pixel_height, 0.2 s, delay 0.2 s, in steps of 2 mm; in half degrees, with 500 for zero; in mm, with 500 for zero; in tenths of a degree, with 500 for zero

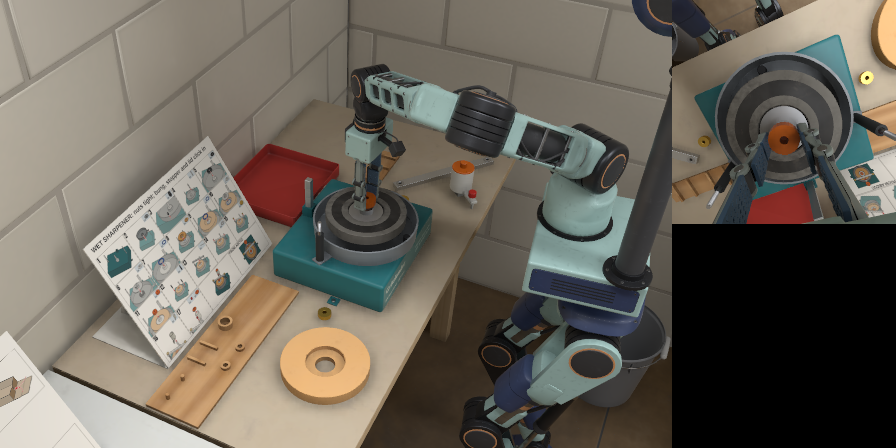R 73 1068 1365, 0 100 1, -55 1 -84, 40. Base. Camera 2032, 0 64 76, 100 -1 0

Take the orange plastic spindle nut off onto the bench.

R366194482500401499491
